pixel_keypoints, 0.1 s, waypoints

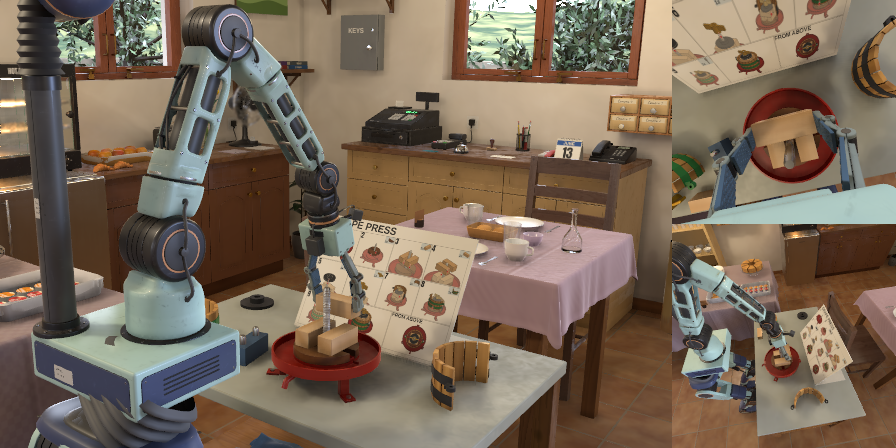R 3 158 1540, 14 90 41, 80 14 -58, 93. Base. Camera 674, 1 -97 -23

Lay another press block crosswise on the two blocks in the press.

R490544499481612496518625501 B500501500
